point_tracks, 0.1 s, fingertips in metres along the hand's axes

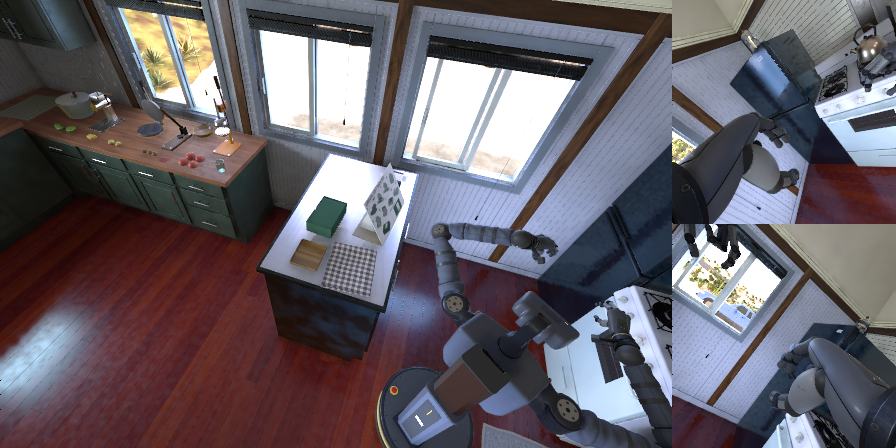R 1099 366 1253, 20 0 98, 27 -96 -5, 37, tips 15 21 124, 23 73 126, 7 73 126, -10 40 66, -22 39 60. L 909 139 1316, 37 56 74, -90 40 15, 42, tips 15 -18 124, 24 -75 125, 6 -75 125, -10 -41 66, -21 -39 60. Base. Camera 1327, 4 -68 -73
0: (618.5, 319.4, 1.136)
1: (595.7, 316.8, 1.255)
2: (599.9, 304.0, 1.252)
3 thumb: (0.015, 0.021, 0.124)
4 index: (0.023, 0.073, 0.126)
5 middle: (0.007, 0.073, 0.126)
6 ring: (-0.010, 0.040, 0.066)
7 little: (-0.022, 0.039, 0.060)
10: (546.0, 240.4, 1.227)
11: (535.0, 257.3, 1.320)
12: (549.2, 251.9, 1.311)
13 thumb: (0.015, -0.018, 0.124)
14 index: (0.024, -0.075, 0.125)
15 middle: (0.006, -0.075, 0.125)
16 ring: (-0.010, -0.041, 0.066)
17 little: (-0.021, -0.039, 0.060)
base: (0.000, 0.000, 0.000)

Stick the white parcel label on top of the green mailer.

0: (618.2, 319.3, 1.136)
1: (595.5, 316.7, 1.255)
2: (599.7, 303.9, 1.252)
3 thumb: (0.015, 0.021, 0.125)
5 middle: (0.006, 0.072, 0.126)
6 ring: (-0.010, 0.041, 0.067)
7 little: (-0.021, 0.039, 0.060)
10: (545.7, 240.2, 1.227)
11: (534.7, 257.2, 1.320)
12: (548.9, 251.8, 1.311)
13 thumb: (0.015, -0.018, 0.125)
base: (0.056, 0.003, 0.125)
